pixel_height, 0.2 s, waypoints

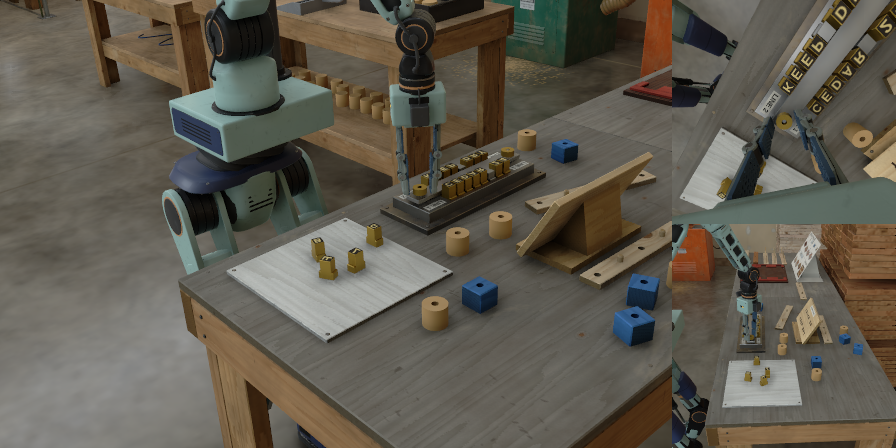R 111 638 1346, 0 100 0, 100 0 0, 38. Base. Camera 704, -3 47 88, 100 7 0

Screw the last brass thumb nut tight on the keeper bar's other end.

R418180066500455500500 B500500500
